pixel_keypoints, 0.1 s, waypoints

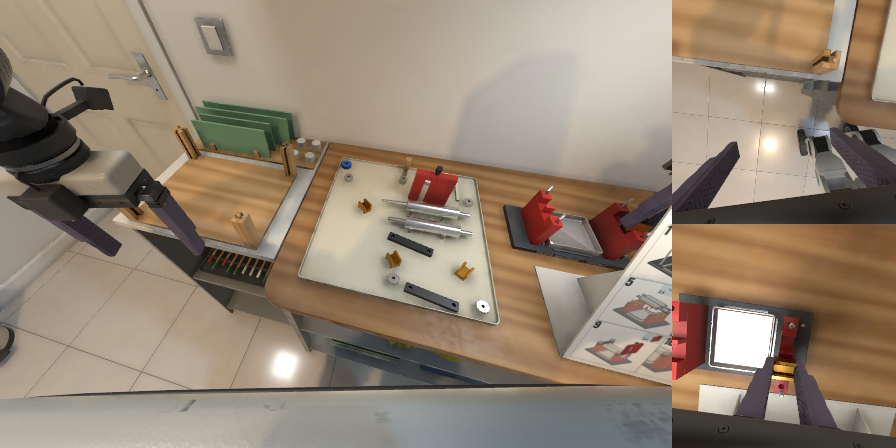R 640 -3 492, 1 58 81, 97 20 -16, 28. L -295 36 378, 0 61 80, 100 -1 1, 128. Base. Camera 492, 0 -61 -79

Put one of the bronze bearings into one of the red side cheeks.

R857450542787506527797509537 L258452503364530502272531501 B500500500
